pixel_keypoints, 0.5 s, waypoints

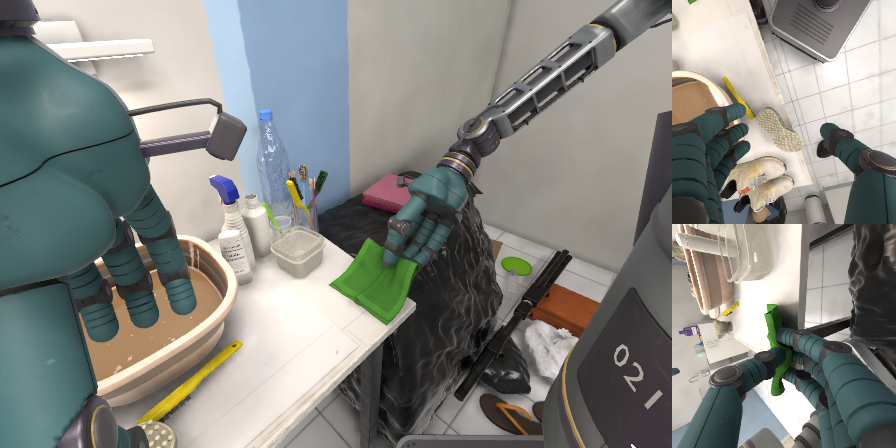R 134 77 722, -58 81 -5, 52 42 74, 1, tips 0 -11 231, 37 -1 232, 0 18 236, -37 4 232. L -163 118 254, 4 84 54, 43 48 -77, 126, tips 0 78 232, 37 -76 235, 0 -76 235, -37 -76 235. Camera 519, -4 -84 -54

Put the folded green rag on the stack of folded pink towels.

R590440444561509465563512458t500508497i500501501m500488496r500501500 L225541502291859493305622507t500500500i500500500m500500500r500500500
